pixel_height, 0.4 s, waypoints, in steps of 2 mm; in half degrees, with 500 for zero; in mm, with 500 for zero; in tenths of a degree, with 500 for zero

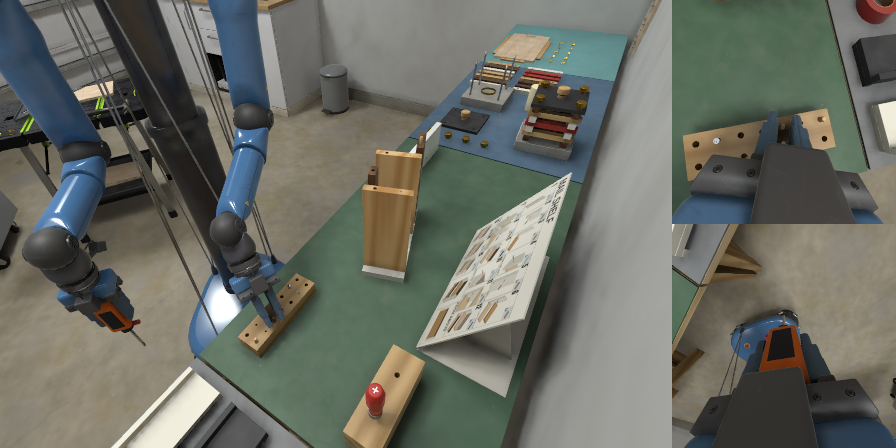R -533 652 412, 0 100 0, -95 0 -30, 46. L -191 698 420, 33 82 -47, -81 0 -58, 20. Base. Camera 1557, -5 70 71, 100 7 0

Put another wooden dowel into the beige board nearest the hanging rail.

R114314453500500500491 L272316429500500500480 B500500500
